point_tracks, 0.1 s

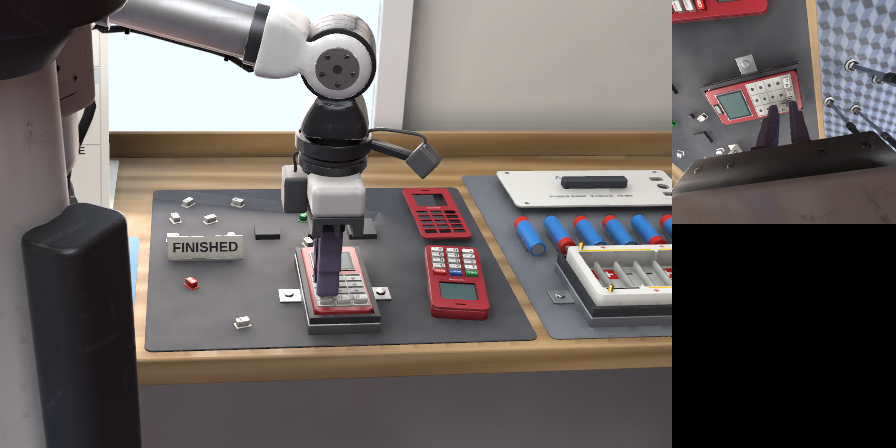R -10 51 1001, -5 89 46, 13 46 -88, 15. Base. Camera 554, 5 -89 -46
0: (331.4, 163.3, 0.946)
1: (323.0, 267.0, 1.016)
2: (327.4, 285.3, 0.986)
base: (0.000, 0.000, 0.000)

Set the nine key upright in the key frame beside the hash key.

0: (319.1, 142.4, 0.946)
1: (313.6, 246.3, 1.019)
2: (313.6, 266.5, 0.984)
